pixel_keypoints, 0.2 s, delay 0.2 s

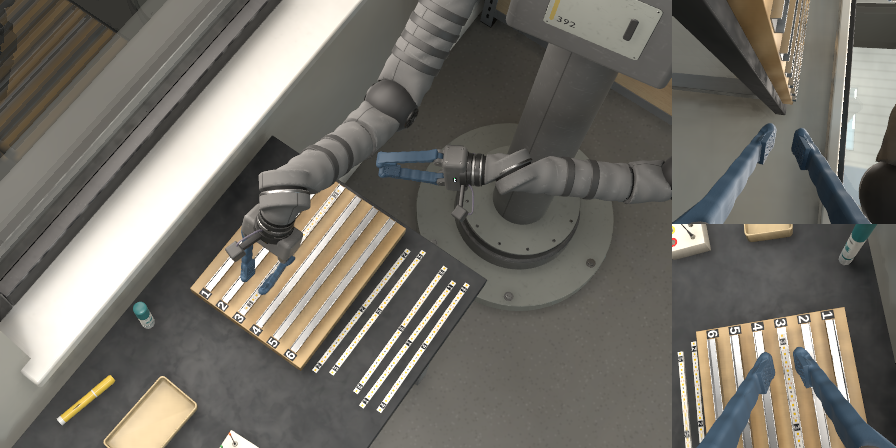R -143 100 1918, -23 62 75, -81 -55 20, 25. L 97 -116 2070, -97 -7 22, -16 -46 -87, 21. Camera 1926, 1 -36 -93

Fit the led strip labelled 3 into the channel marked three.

R438505492436575493417555493 L608416500
